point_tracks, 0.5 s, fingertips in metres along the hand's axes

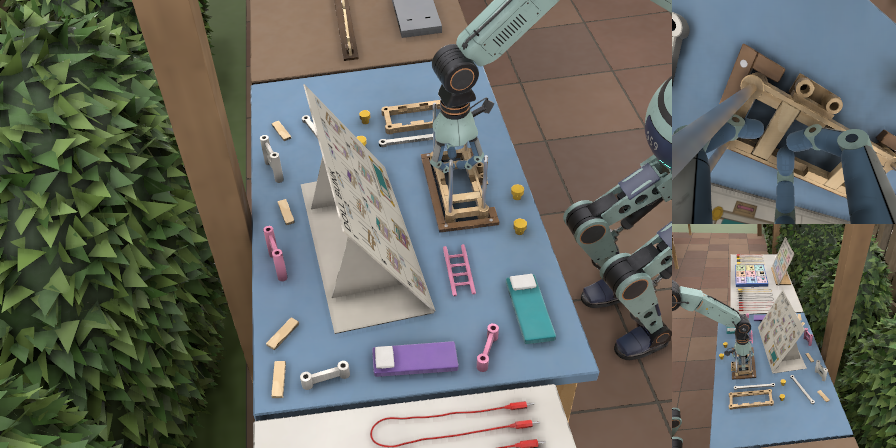R 258 -126 1677, 11 69 72, 8 71 -70, 21, tips 0 -32 138, 9 7 133, -10 8 133. Base. Camera 1164, -10 -70 -71
0: (454.1, 121.3, 1.591)
1: (452.4, 158.6, 1.691)
2: (456.0, 171.0, 1.663)
3 thumb: (0.000, -0.032, 0.138)
4 index: (0.009, 0.007, 0.133)
5 middle: (-0.010, 0.008, 0.133)
base: (0.000, 0.000, 0.000)

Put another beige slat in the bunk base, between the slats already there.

0: (454.6, 92.1, 1.538)
1: (451.7, 128.8, 1.647)
2: (457.5, 148.3, 1.602)
3 thumb: (0.000, -0.030, 0.133)
4 index: (0.026, 0.016, 0.133)
5 middle: (-0.025, 0.016, 0.132)
